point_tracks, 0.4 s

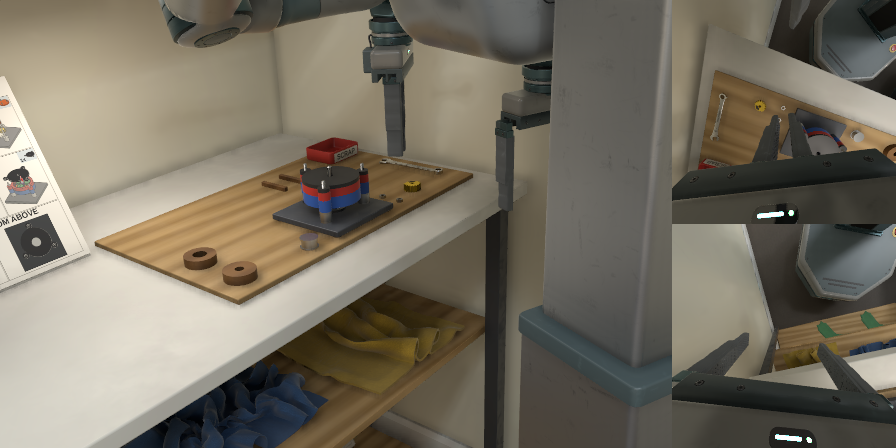R 325 -51 1230, 7 92 39, -89 23 -39, 128. L 98 -126 1256, 7 92 38, -22 39 -90, 18. Base. Camera 486, -7 -92 -39
0: (542.9, 117.3, 1.184)
1: (576.2, 181.3, 1.259)
2: (502.5, 201.3, 1.201)
10: (392.6, 71.1, 1.210)
11: (393.8, 148.6, 1.239)
12: (397.3, 141.7, 1.273)
base: (0.000, 0.000, 0.000)

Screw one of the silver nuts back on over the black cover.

0: (543.3, 117.4, 1.184)
1: (576.5, 181.4, 1.259)
2: (502.8, 201.4, 1.201)
10: (394.8, 112.9, 1.236)
11: (395.9, 187.9, 1.265)
12: (399.3, 180.0, 1.299)
